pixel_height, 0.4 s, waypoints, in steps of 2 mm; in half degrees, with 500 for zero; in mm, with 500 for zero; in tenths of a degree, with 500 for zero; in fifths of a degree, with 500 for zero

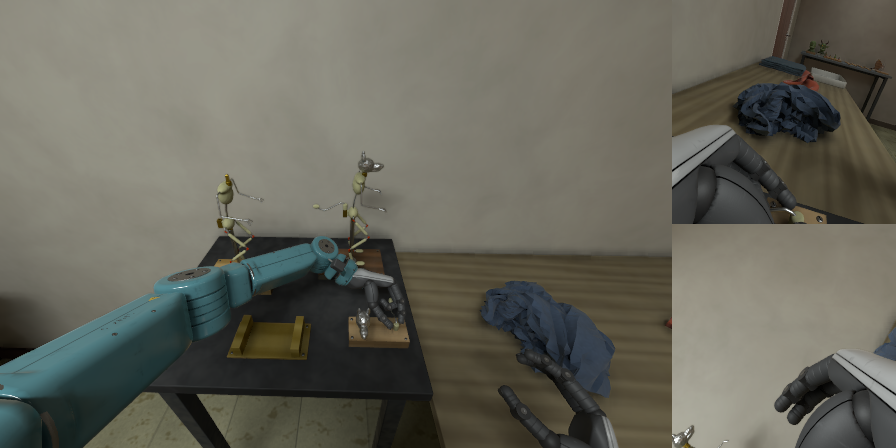R 254 364 174, -63 -25 74, 77 -8 63, 54, tips 15 13 125, 22 82 126, 4 82 126. L 130 485 354, 36 57 -74, -89 -2 -45, 6, tips 16 -32 124, 15 -62 125, 6 -43 73. Base. Head 18 33. Camera 1389, 0 54 84, 100 0 0

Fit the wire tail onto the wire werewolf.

R521377513500500500501t500500500i500501500m500500500 L394322449500500500494t499496500i500506501m500500501 B500500500 E499500
